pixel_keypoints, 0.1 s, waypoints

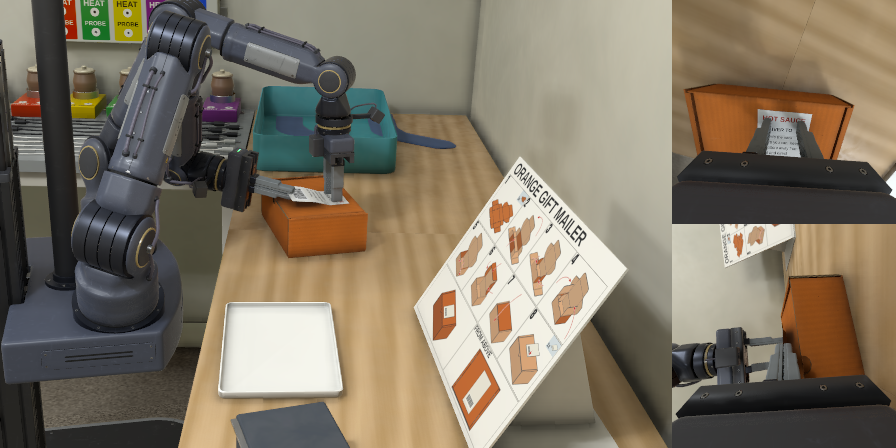R -93 -61 1724, 96 25 -15, -19 91 36, 0. L -5 -63 1746, -1 93 37, 30 36 -88, 36. Base. Camera 677, 3 -93 -37

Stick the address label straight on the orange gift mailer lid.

R392426499452437498449461501 L497362501501458501492444501 B500501500
